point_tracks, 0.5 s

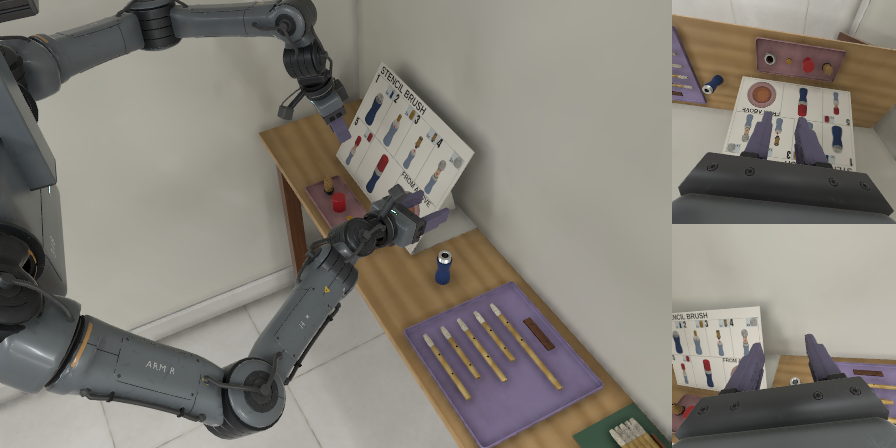R 184 -34 1222, 75 -30 59, 64 53 -55, 58. L 9 -206 1366, 34 56 76, -39 -66 65, 33. Base. Camera 1160, -6 -69 -73
0: (385.8, 224.2, 1.152)
1: (414.7, 195.8, 1.244)
2: (443.4, 216.2, 1.201)
10: (319.7, 90.1, 1.275)
11: (334.3, 122.7, 1.383)
12: (343.8, 136.2, 1.349)
base: (0.000, 0.000, 0.000)

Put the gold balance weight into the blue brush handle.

0: (385.8, 238.3, 1.180)
1: (414.1, 209.5, 1.272)
2: (442.1, 229.9, 1.229)
10: (321.0, 105.6, 1.303)
11: (335.3, 136.4, 1.411)
12: (344.6, 149.9, 1.377)
